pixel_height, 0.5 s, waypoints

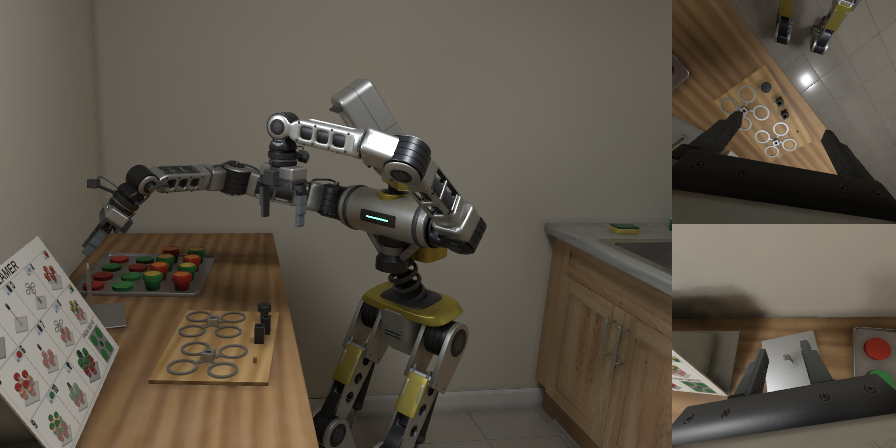R -585 420 1345, -58 78 -24, -39 0 92, 45. L -113 313 1305, 0 100 0, 73 0 -68, 110. Base. Camera 607, 1 24 97, 100 -4 0

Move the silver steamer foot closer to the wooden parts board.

R087275114500500500500 L281215294 B500500500
